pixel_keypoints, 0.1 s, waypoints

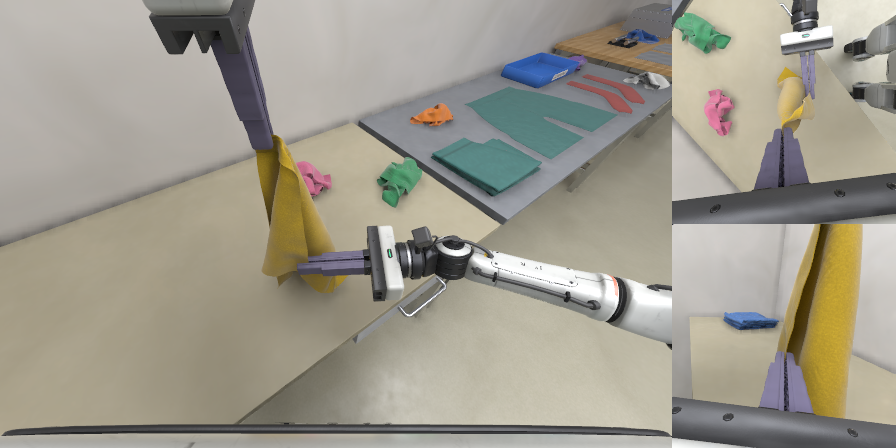R -57 76 449, -100 7 6, -1 -76 64, 2. L -89 -106 294, -1 50 87, 4 87 -50, 3. Base. Head 0 50. Camera 1369, 0 -64 -77

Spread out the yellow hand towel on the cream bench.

R534556498468566504468555496 L386177499424374504426358496 B500500500 E499499
